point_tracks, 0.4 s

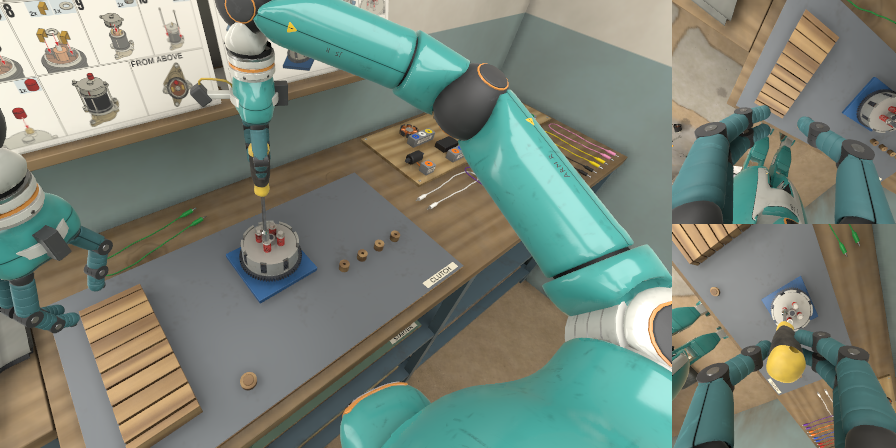R -123 -101 586, -9 68 73, -22 -73 65, 24, tips 0 -21 145, 12 20 147, -12 20 146. L -307 86 430, -9 68 73, 39 -65 66, 30, tips 0 24 145, 12 -23 147, -12 -23 147. Base. Camera 692, 9 -68 -73
0: (253.2, 90.8, 0.499)
1: (260.0, 169.4, 0.572)
2: (257.7, 152.6, 0.600)
3: (0.000, -0.021, 0.145)
4: (0.012, 0.020, 0.147)
5: (-0.012, 0.020, 0.146)
10: (22.8, 227.6, 0.343)
11: (94.1, 279.8, 0.447)
12: (58.4, 312.3, 0.414)
13: (0.000, 0.024, 0.145)
14: (0.012, -0.023, 0.147)
15: (-0.012, -0.023, 0.147)
base: (0.000, 0.000, 0.000)

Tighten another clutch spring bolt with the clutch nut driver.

0: (252.6, 93.0, 0.501)
1: (258.2, 168.2, 0.578)
2: (259.7, 157.3, 0.598)
3: (0.000, -0.007, 0.141)
4: (0.012, 0.009, 0.143)
5: (-0.012, 0.009, 0.143)
10: (22.6, 227.7, 0.343)
11: (93.9, 280.0, 0.447)
12: (58.2, 312.4, 0.414)
14: (0.012, -0.022, 0.147)
